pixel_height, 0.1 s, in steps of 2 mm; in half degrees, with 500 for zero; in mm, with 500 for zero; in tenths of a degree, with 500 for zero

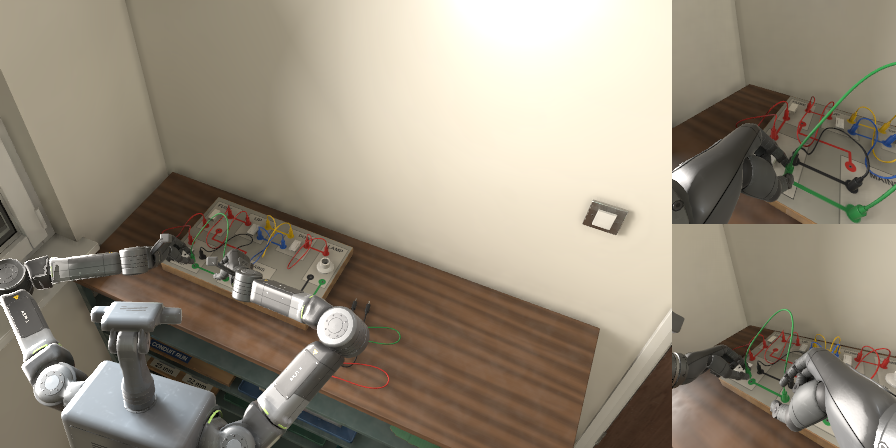R -303 1377 1089, -61 76 24, 26 -10 96, 11, tips 16 28 124, 15 66 125, 6 43 74, -10 40 66, -21 39 60. L -411 1445 1191, 63 76 14, 25 -3 -97, 1, tips 12 -35 124, 16 -57 126, 7 -45 64, -10 -42 57, -22 -41 52. Base. Camera 2364, 1 74 68, 100 -2 0

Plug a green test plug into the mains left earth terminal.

R219269494500500500499t501500500i500499500m500500500l500500500 L190257456500500500499t503486496i502512496m500500500r500499499l501500500 B500500500
